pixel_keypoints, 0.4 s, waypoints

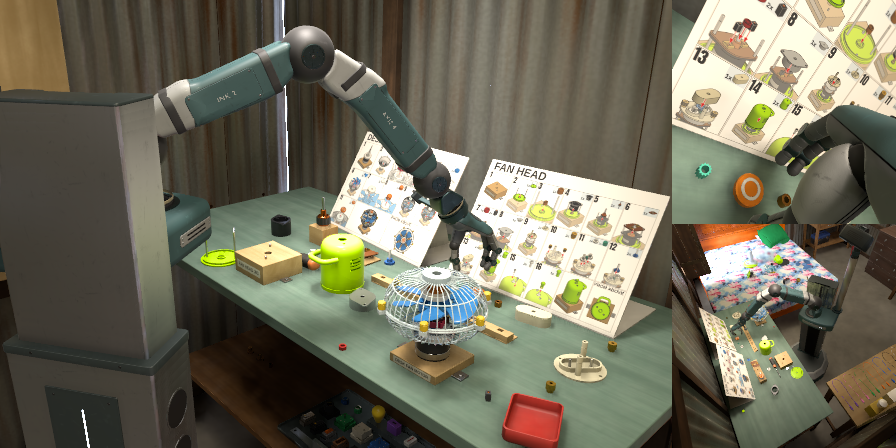R 298 90 1334, 0 94 33, 96 -10 27, 52, tips 15 13 124, 21 80 126, 4 80 125. Base. Camera 615, 0 -94 -33

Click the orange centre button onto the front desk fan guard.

R642522523625599523650593521t500500500i500500500m500500500 B500500500
